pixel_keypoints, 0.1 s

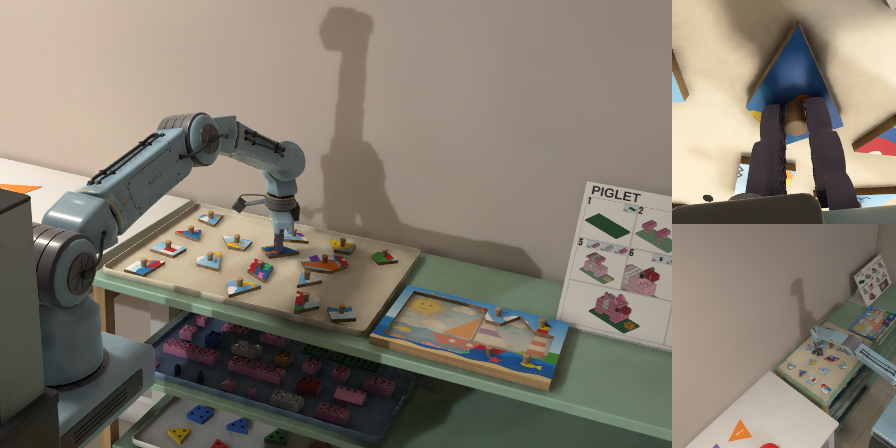R -132 42 1997, -8 92 39, 20 40 -90, 13. Base. Camera 859, 7 -92 -39

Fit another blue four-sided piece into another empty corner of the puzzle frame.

R444442496442513495443520498 B500500500
